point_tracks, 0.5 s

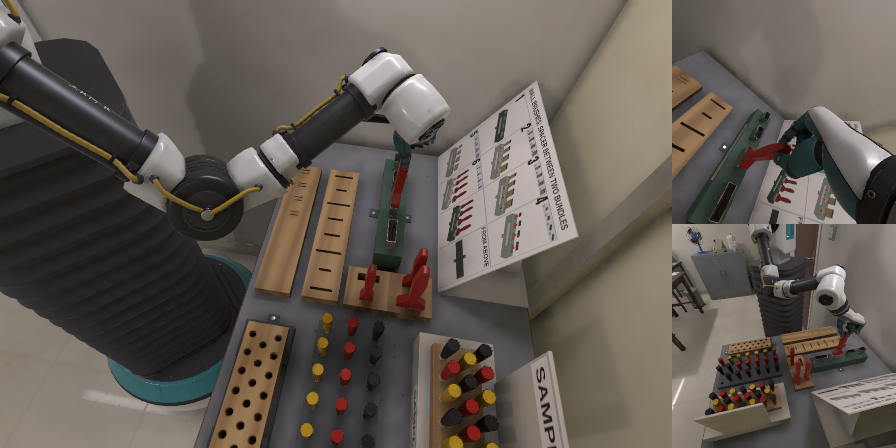R 138 -130 729, 11 58 81, 18 -81 55, 3, tips 15 34 123, 16 59 125, 7 45 63, -10 43 56, -22 42 51. Base. Camera 704, 3 -58 -81
0: (407.5, 107.1, 0.632)
1: (404.3, 161.7, 0.723)
2: (405.2, 153.3, 0.735)
3: (0.015, 0.034, 0.123)
4: (0.016, 0.059, 0.125)
5: (0.007, 0.045, 0.063)
6: (-0.010, 0.043, 0.056)
7: (-0.022, 0.042, 0.051)
base: (0.000, 0.000, 0.000)

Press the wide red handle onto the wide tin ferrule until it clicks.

0: (405.1, 115.8, 0.644)
1: (401.8, 168.0, 0.736)
2: (402.6, 160.8, 0.747)
3: (0.022, 0.074, 0.102)
4: (0.025, 0.018, 0.100)
7: (-0.021, 0.041, 0.051)
